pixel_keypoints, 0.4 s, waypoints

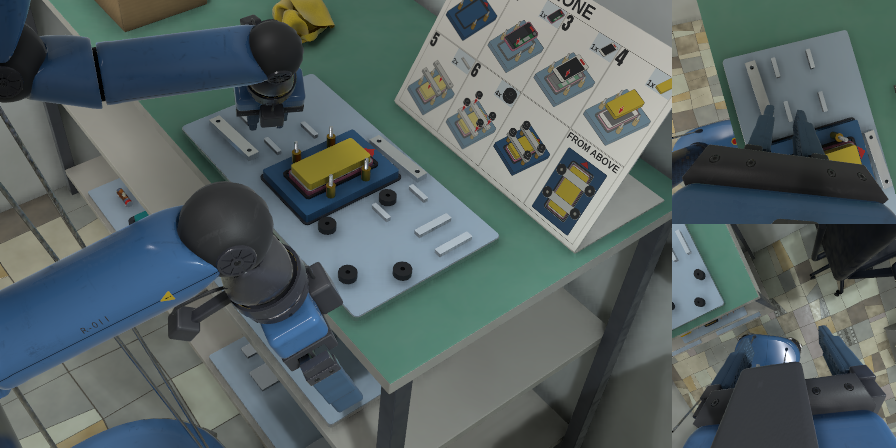R -10 130 848, 34 56 75, 37 65 -66, 94. L -106 -160 1295, -12 26 96, 98 -10 15, 29. Base. Camera 1723, 1 -70 -72

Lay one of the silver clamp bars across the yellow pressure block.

R441603500 L427305527416332524389350514 B500500500
